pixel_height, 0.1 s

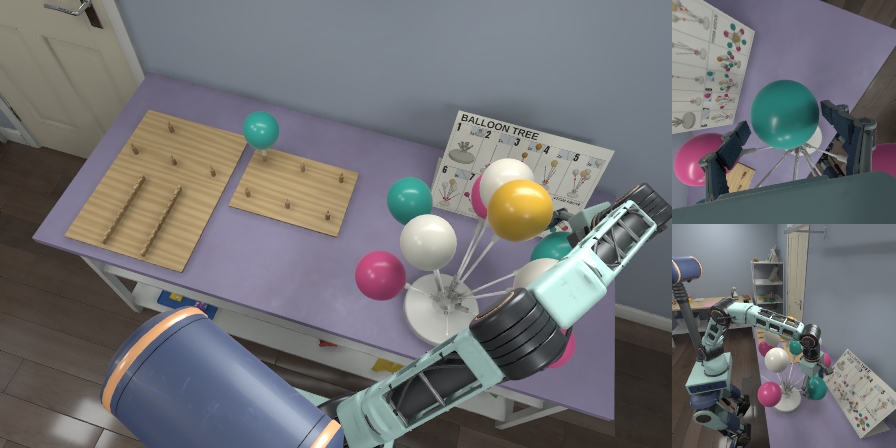R 540 913 452, 3 98 19, 34 17 -93, 118. Base. Camera 1225, 4 87 49, 100 -5 0

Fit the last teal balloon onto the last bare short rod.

R566249337
